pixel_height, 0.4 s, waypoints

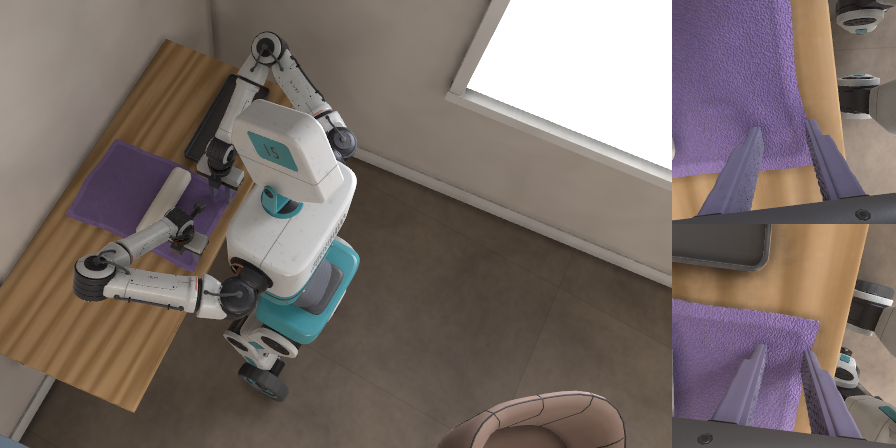R -134 1838 888, -2 100 -5, 92 -1 -39, 36. L -214 1837 694, 2 100 5, 92 0 -39, 44. Base. Camera 1863, 11 91 40, 99 -12 0

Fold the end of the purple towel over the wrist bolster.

R221196014500500500500 L189254014500500500492 B500500500
